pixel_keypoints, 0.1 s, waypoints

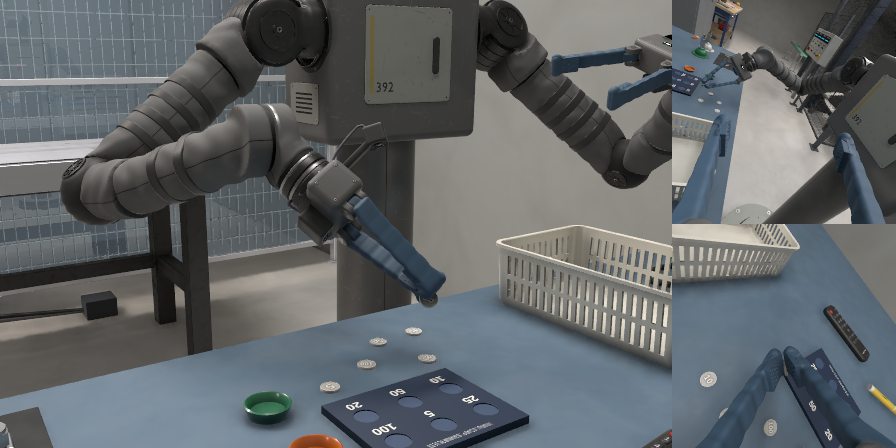R 98 65 728, 74 65 -20, 8 -38 -92, 1. L 370 -213 1004, -94 27 -20, -31 -52 79, 124. Camera 319, 0 -97 -23

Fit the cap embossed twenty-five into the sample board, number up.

R550522395634657374635654376 L815258500719261500778312500
